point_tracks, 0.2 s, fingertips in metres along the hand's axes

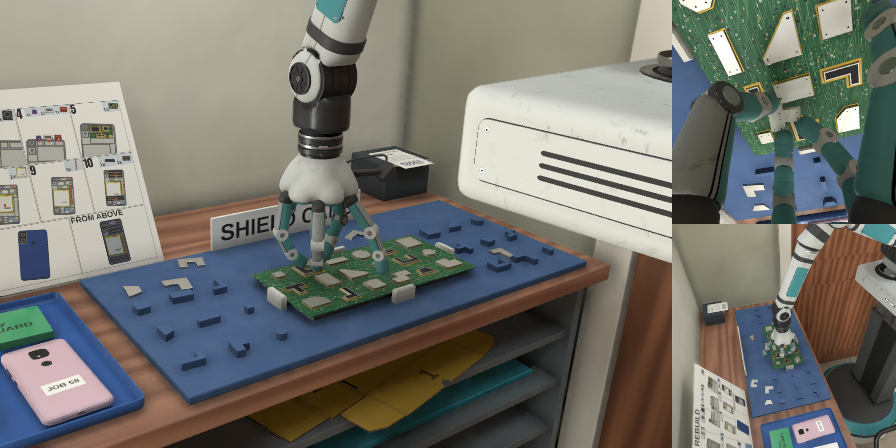R -27 45 1032, -4 93 36, -57 27 -77, 24, tips 0 -21 146, 90 -29 145, 11 15 146, -12 17 146, -90 -30 145. Base. Camera 474, 5 -93 -36
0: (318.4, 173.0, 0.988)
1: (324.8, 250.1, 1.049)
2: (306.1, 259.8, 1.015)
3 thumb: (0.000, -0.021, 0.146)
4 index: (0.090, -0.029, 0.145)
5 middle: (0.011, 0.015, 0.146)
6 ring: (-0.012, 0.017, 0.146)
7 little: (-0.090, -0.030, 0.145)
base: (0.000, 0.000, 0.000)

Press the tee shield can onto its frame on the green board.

0: (304.5, 181.6, 0.966)
1: (306.3, 261.0, 1.022)
2: (296.7, 268.8, 0.997)
3 thumb: (0.000, -0.016, 0.144)
4 index: (0.089, -0.029, 0.145)
5 middle: (0.009, 0.012, 0.144)
6 ring: (-0.010, 0.013, 0.144)
7 little: (-0.091, -0.029, 0.145)
